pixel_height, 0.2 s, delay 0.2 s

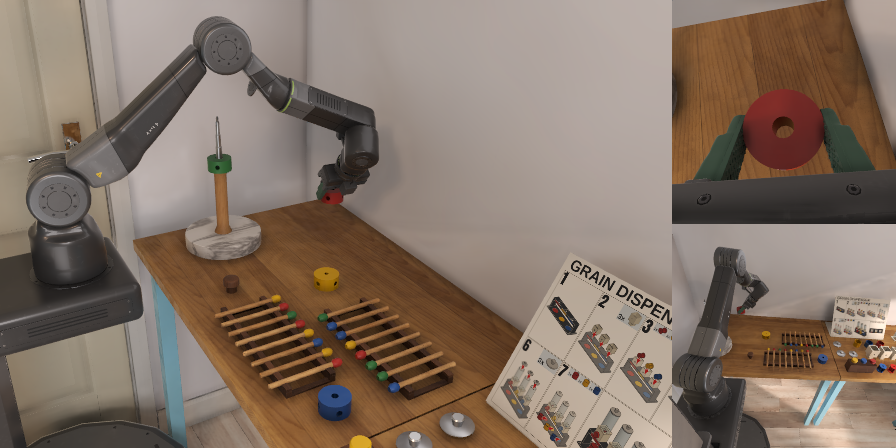R 7 666 1544, -28 74 61, 91 0 42, 57. Camera 800, 1 44 90, 100 -2 0

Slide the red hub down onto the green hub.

R308149248501489501490
